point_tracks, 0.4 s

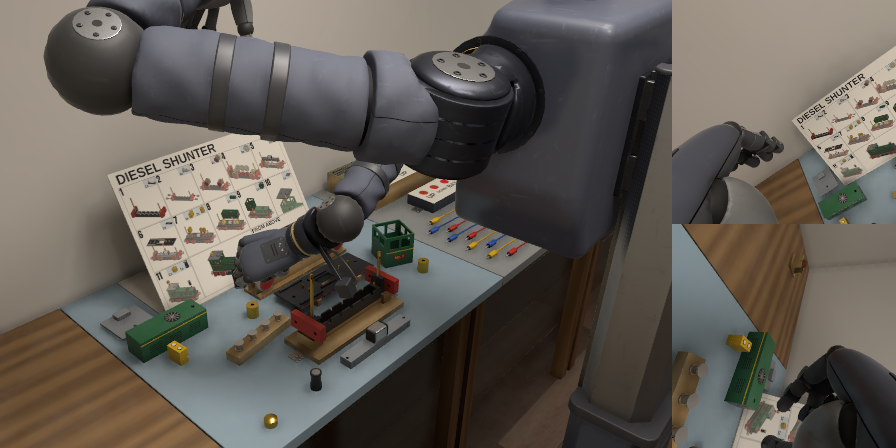R -141 98 1127, -31 35 88, -89 22 -40, 13, tips 15 27 124, 15 66 125, 6 43 75, -10 40 66, -21 39 59. L -157 -234 937, 0 88 48, 75 32 -58, 96, tips 15 12 123, 21 -106 124, 4 -106 125, -13 -107 122, -28 -104 102. Base. Camera 774, 0 -88 -48
0: (268.0, 258.6, 1.021)
1: (261.7, 277.4, 1.133)
2: (243.8, 282.2, 1.120)
3: (0.015, 0.027, 0.124)
4: (0.015, 0.066, 0.125)
5: (0.006, 0.043, 0.075)
6: (-0.010, 0.040, 0.066)
7: (-0.021, 0.039, 0.059)
10: (218.3, -29.8, 0.880)
11: (252.7, 66.6, 0.904)
12: (199.7, 52.6, 0.971)
13: (0.015, 0.012, 0.123)
14: (0.021, -0.106, 0.124)
15: (0.004, -0.106, 0.125)
16: (-0.013, -0.107, 0.122)
17: (-0.028, -0.104, 0.102)
base: (0.000, 0.000, 0.000)

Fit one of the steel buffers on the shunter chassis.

0: (261.8, 310.1, 1.032)
1: (247.3, 319.5, 1.142)
2: (230.5, 326.0, 1.126)
4: (0.015, 0.067, 0.125)
5: (0.006, 0.043, 0.074)
10: (218.8, -29.7, 0.880)
11: (253.2, 66.6, 0.904)
12: (200.2, 52.6, 0.971)
